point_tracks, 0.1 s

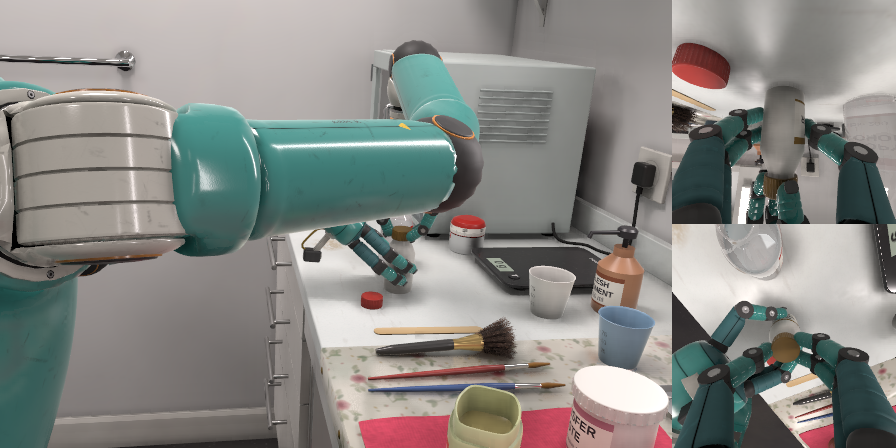R 97 7 947, -5 95 30, 96 13 -24, 20, tips 0 -19 145, 12 18 146, -12 18 145. L 97 63 966, 76 60 25, -8 -30 95, 34, tips 0 26 145, 12 -27 146, -12 -24 146. Camera 384, 5 -95 -30
0: (407.3, 148.1, 0.911)
1: (387.2, 226.1, 0.951)
2: (413.7, 229.5, 0.942)
3: (0.000, -0.019, 0.145)
4: (0.012, 0.018, 0.146)
5: (-0.012, 0.018, 0.145)
10: (339.4, 216.4, 0.936)
11: (395.9, 258.1, 0.992)
12: (402.2, 271.1, 0.940)
13: (0.000, 0.026, 0.145)
14: (0.012, -0.027, 0.146)
15: (-0.012, -0.024, 0.146)

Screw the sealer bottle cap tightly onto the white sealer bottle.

0: (407.6, 148.6, 0.912)
1: (392.8, 226.7, 0.953)
2: (408.6, 229.7, 0.943)
3: (0.000, 0.011, 0.129)
4: (0.012, -0.008, 0.134)
5: (-0.012, -0.006, 0.135)
10: (339.6, 217.0, 0.935)
11: (396.9, 260.1, 0.985)
12: (401.6, 269.6, 0.948)
13: (0.000, -0.005, 0.131)
14: (0.012, 0.000, 0.137)
15: (-0.012, -0.001, 0.138)
